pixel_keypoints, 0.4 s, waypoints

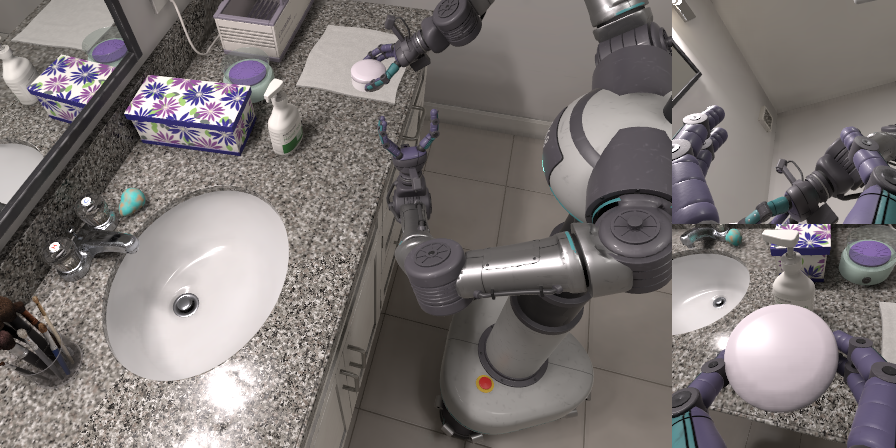R 61 -268 912, -78 34 52, 5 -80 59, 56, tips 0 -35 96, 8 33 97, -8 32 97. L 113 -163 800, -13 -75 -65, 98 -19 3, 70, tips 0 41 95, 8 -41 97, -8 -40 97. Camera 803, -6 -56 -83

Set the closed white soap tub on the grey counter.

R576304618524359621525327605t500511500i500491500m500491500 L573435500t500500500i500499500m500500500
